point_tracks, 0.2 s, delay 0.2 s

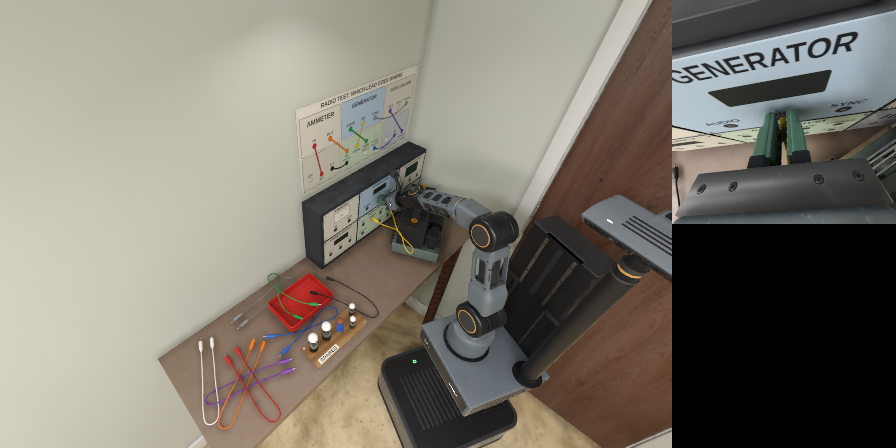R 191 -99 1344, -59 -1 81, 72 -47 51, 11. Base. Camera 1039, 1 -73 -68
0: (403.5, 197.4, 1.247)
1: (379.1, 200.6, 1.336)
2: (383.8, 197.4, 1.352)
base: (0.000, 0.000, 0.000)

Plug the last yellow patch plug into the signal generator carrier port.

0: (402.3, 196.9, 1.250)
1: (378.8, 199.4, 1.342)
2: (382.0, 197.2, 1.353)
